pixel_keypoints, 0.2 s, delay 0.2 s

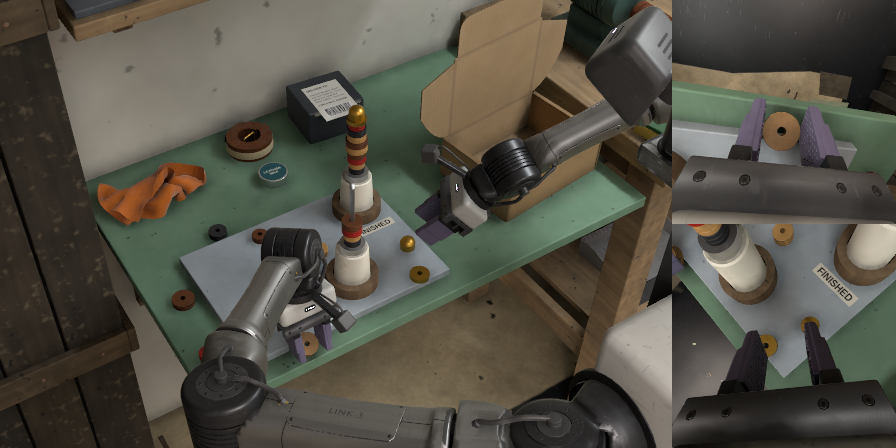R 151 0 1564, -69 50 52, 4 -69 72, 40. L -40 188 1479, 14 84 52, -85 37 -37, 36. Base. Camera 1989, -1 -72 -69

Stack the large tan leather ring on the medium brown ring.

R646442500 L461568495470668498482659489 B500500500
